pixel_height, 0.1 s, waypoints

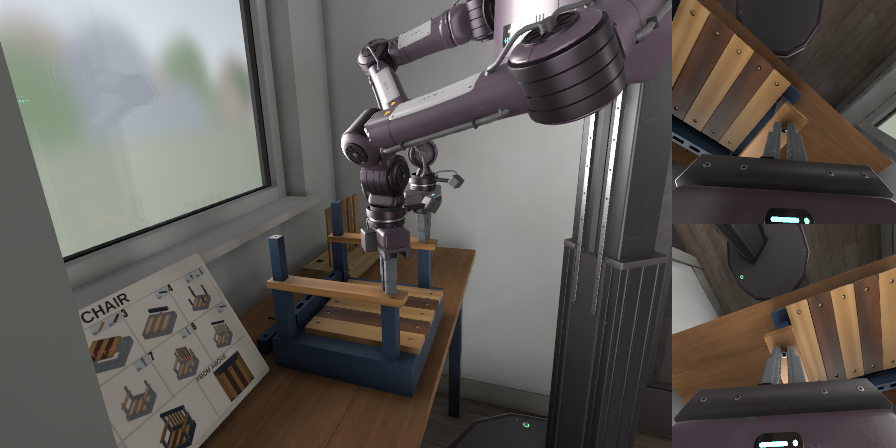R 199 326 943, 1 100 0, -61 0 -79, 9. L 76 325 669, 0 100 0, 19 0 -98, 8. Base. Camera 546, -2 29 96, 100 7 0

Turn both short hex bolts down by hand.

R423234221500515500491 L388285220500515500492 B500500500
